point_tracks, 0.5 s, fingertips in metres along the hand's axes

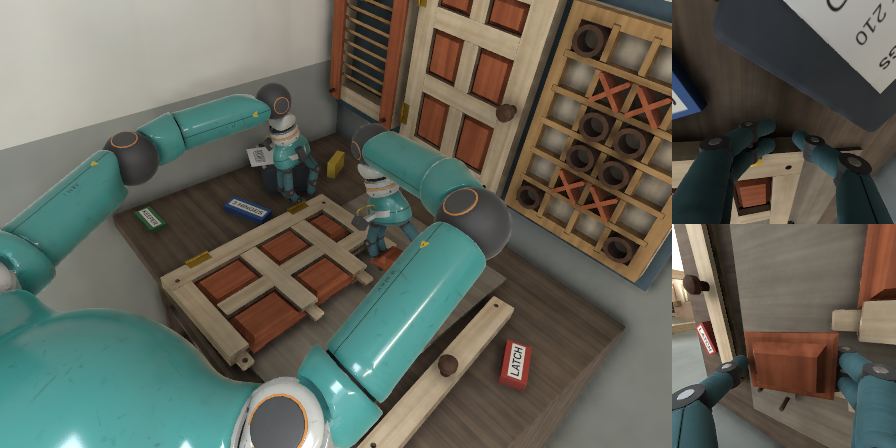R 124 75 954, 26 91 33, -65 -9 75, 76, tips 0 -48 145, 12 44 146, -12 45 147. L -71 -71 1163, 23 75 62, 68 -58 45, 18, tips 0 18 146, 12 -17 147, -12 -17 146. Base. Camera 742, 6 -76 -65
0: (386.5, 204.4, 0.914)
1: (420.8, 267.1, 0.917)
2: (382.6, 259.6, 0.990)
3 thumb: (0.000, -0.048, 0.145)
4 index: (0.012, 0.044, 0.146)
5 middle: (-0.012, 0.045, 0.147)
10: (289.1, 148.0, 1.088)
11: (309.9, 187.4, 1.172)
12: (298.1, 196.7, 1.155)
13 thumb: (0.000, 0.018, 0.146)
14 index: (0.012, -0.017, 0.147)
15 middle: (-0.012, -0.017, 0.146)
base: (0.000, 0.000, 0.000)

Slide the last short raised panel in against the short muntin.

0: (386.7, 214.1, 0.931)
1: (421.9, 275.5, 0.932)
2: (382.9, 267.6, 1.008)
3 thumb: (0.000, -0.049, 0.145)
4 index: (0.012, 0.048, 0.147)
5 middle: (-0.012, 0.048, 0.147)
10: (289.1, 148.2, 1.089)
11: (309.8, 187.6, 1.172)
12: (298.0, 196.8, 1.155)
13 thumb: (0.000, 0.018, 0.145)
14 index: (0.012, -0.018, 0.147)
